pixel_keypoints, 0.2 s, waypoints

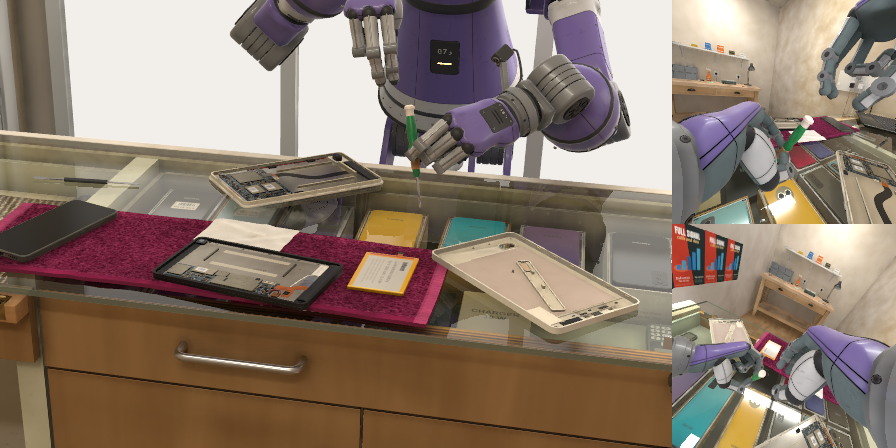R 68 -193 1383, 13 97 21, -20 23 -95, 26, tips 15 27 124, 23 68 125, 6 67 125, -10 40 66. L 94 -77 1377, -78 54 32, 36 -4 93, 1, tips 17 -34 106, 19 -56 108, 6 -44 65, -10 -42 57. Camera 538, 2 -92 -39

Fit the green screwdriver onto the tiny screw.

R552134488562266494560274491t500501500i500500500m500500500r500500499 L656331505576403501574405504t500498499i500504498m500499499r500500500
